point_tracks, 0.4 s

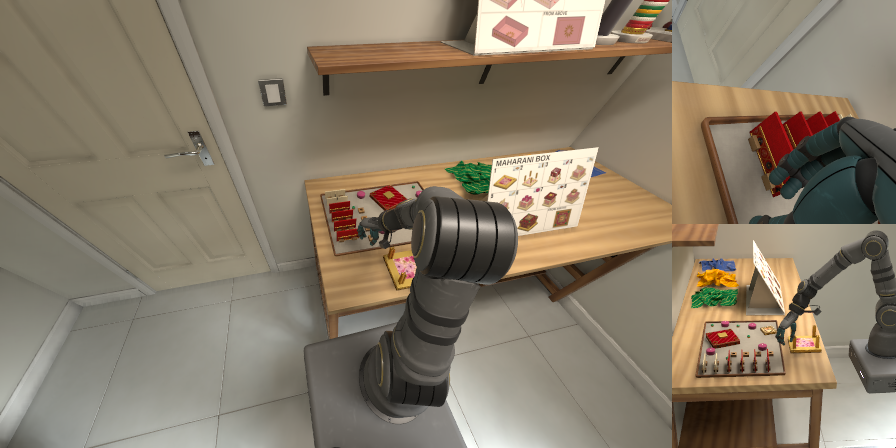R 104 51 742, 0 67 74, -69 -53 49, 25, tips 13 20 105, 17 59 106, 3 58 106. Base. Camera 680, 0 -67 -75
0: (370.4, 212.9, 0.653)
1: (371.6, 242.4, 0.731)
2: (361.2, 234.6, 0.753)
3: (0.013, 0.020, 0.105)
4: (0.017, 0.059, 0.106)
5: (0.003, 0.058, 0.106)
base: (0.000, 0.000, 0.000)

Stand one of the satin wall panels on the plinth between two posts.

0: (351.8, 202.3, 0.700)
1: (351.9, 231.8, 0.775)
2: (348.0, 222.8, 0.803)
3: (0.013, 0.021, 0.105)
4: (0.017, 0.058, 0.105)
5: (0.003, 0.057, 0.106)
